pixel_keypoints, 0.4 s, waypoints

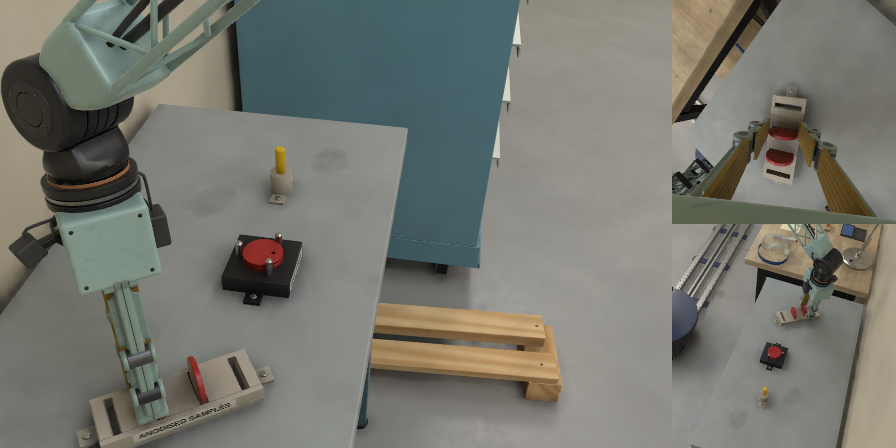R -218 180 806, 7 88 47, -42 -40 81, 56. Camera 700, 1 -78 -62

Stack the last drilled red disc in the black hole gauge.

R282613468309766493295701482
